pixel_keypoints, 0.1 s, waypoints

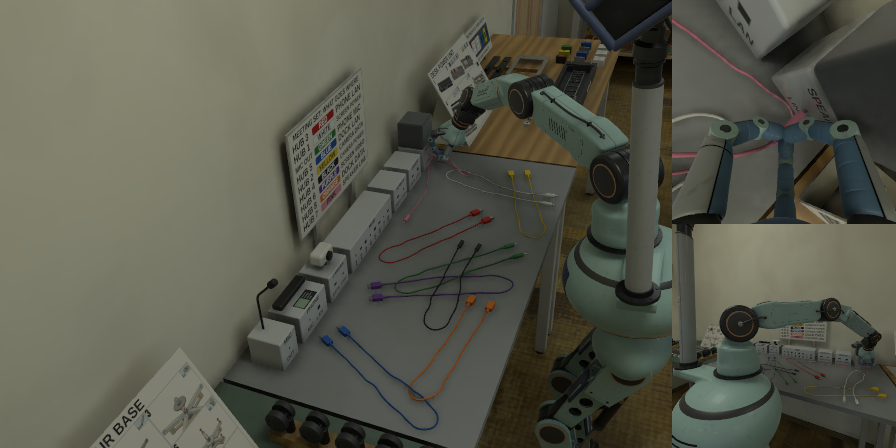R 347 -231 2346, -35 62 70, 2 -74 67, 0, tips 0 -8 133, 6 3 129, -7 7 134. Base. Camera 1977, -9 -83 -55

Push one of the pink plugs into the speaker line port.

R615358501599398502598395499t500510492i492496494m514489487 B500500500
